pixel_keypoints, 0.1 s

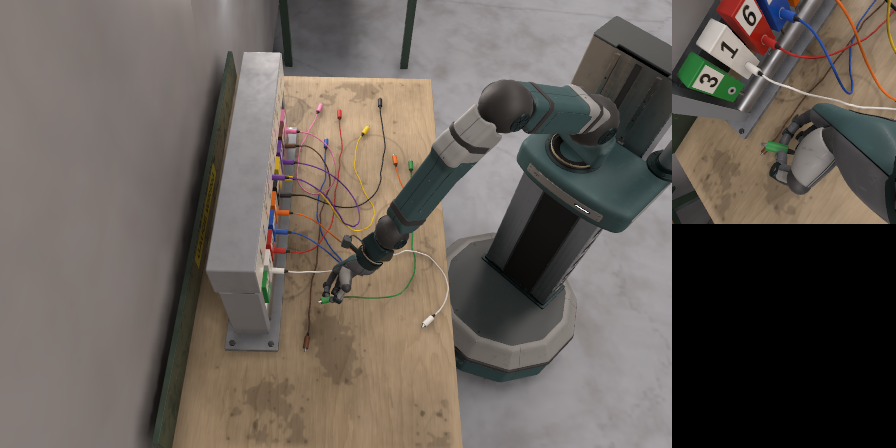R -15 187 1341, -43 90 -6, -32 -9 94, 2, tips 18 34 106, 21 57 109, 7 45 63. Base. Camera 1340, 0 -54 -84

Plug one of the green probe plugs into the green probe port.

R503544505478610508477608504t501510495i500488493m500500500 B500500500
